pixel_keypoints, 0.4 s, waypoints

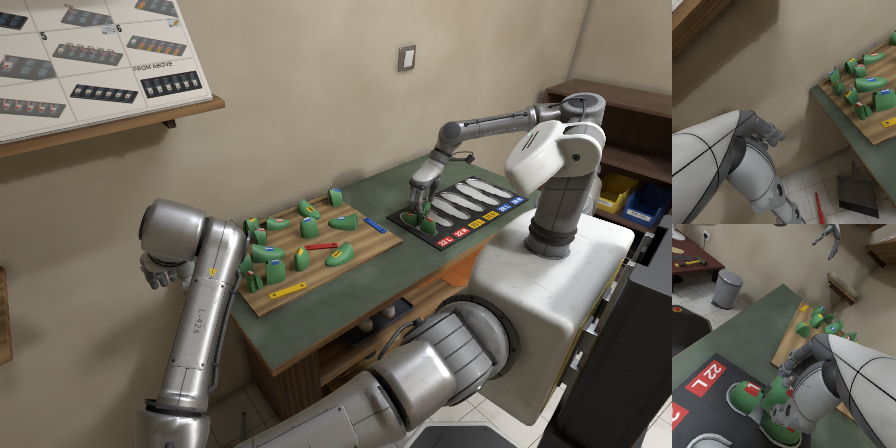R 284 -58 1276, 2 83 56, -81 35 -48, 29, tips 15 28 134, 26 73 135, 7 73 135, -11 46 60. L -287 130 739, 3 83 56, 70 38 -60, 104, tips 9 10 133, 25 -112 135, 7 -113 135, -11 -113 131. Base. Camera 761, -3 -83 -56

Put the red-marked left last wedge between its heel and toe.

R589432512588478508582484514t503526492i497488496m499486495r500499501 L330525500363626500332579500 B500500500
